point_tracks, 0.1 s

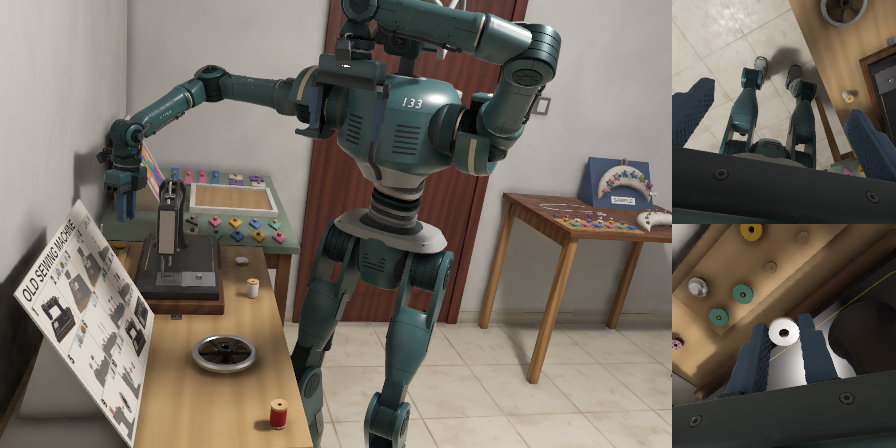R -530 -22 1422, -13 94 31, 27 -27 92, 25. L 14 -171 1004, -13 94 32, -88 -26 40, 110. Base. Camera 641, 13 -94 -32
0: (125.7, 167.9, 1.385)
1: (119.5, 216.4, 1.402)
2: (130.4, 211.9, 1.443)
10: (352.3, 57.2, 0.966)
11: (311.5, 120.1, 1.030)
12: (376.2, 133.8, 0.978)
base: (0.000, 0.000, 0.000)

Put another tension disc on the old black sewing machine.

0: (132.5, 154.9, 1.352)
1: (128.0, 204.3, 1.373)
2: (135.0, 200.8, 1.405)
10: (352.5, 57.3, 0.966)
11: (311.6, 120.2, 1.030)
12: (376.3, 133.9, 0.978)
